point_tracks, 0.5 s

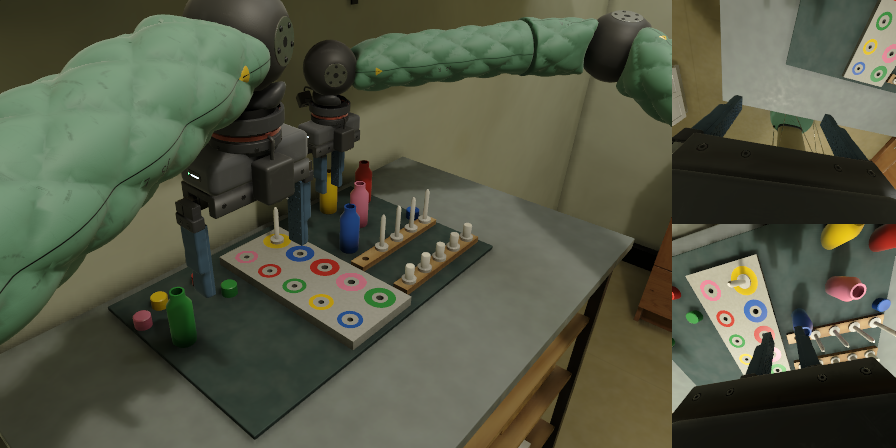R -13 -75 1007, -2 85 52, 68 -37 63, 30. L -80 31 546, -1 86 51, 67 -38 64, 110. Base. Camera 610, 1 -86 -51
0: (328.6, 118.9, 0.944)
1: (318.3, 186.2, 0.991)
2: (337.3, 177.3, 1.022)
10: (244.6, 140.2, 0.484)
11: (300.3, 228.9, 0.587)
12: (199.0, 283.4, 0.504)
base: (0.000, 0.000, 0.000)

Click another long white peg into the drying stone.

0: (385.2, 139.1, 0.957)
1: (372.7, 204.7, 1.003)
2: (389.7, 195.4, 1.035)
10: (244.8, 140.2, 0.484)
11: (300.6, 228.9, 0.587)
12: (199.2, 283.5, 0.503)
